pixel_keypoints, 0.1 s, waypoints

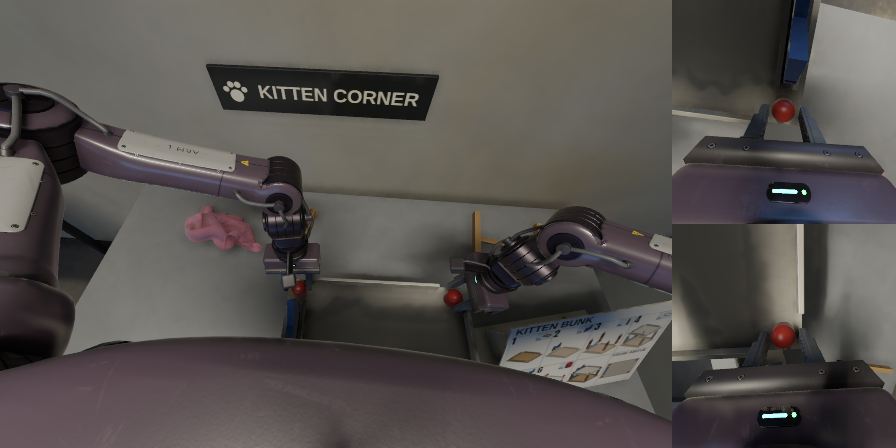R 275 165 625, -19 50 84, 3 -85 52, 43. L -88 140 630, 0 71 70, -100 1 0, 43. Base. Camera 880, 0 -52 -85

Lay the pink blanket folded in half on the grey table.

R659573467625623471619582473 L454525479447578481475577481 B500500500
